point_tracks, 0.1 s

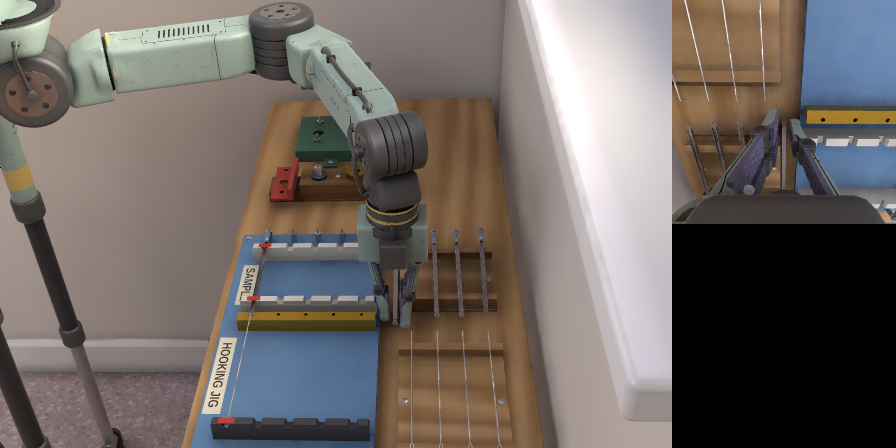R 77 108 1151, 6 80 59, -100 1 9, 13. Camera 785, -6 -81 -59
0: (392.0, 232.1, 1.080)
1: (406.5, 305.7, 1.150)
2: (381.1, 305.7, 1.153)

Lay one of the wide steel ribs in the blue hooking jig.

0: (392.9, 234.1, 1.082)
1: (407.4, 307.5, 1.151)
2: (382.0, 307.6, 1.154)
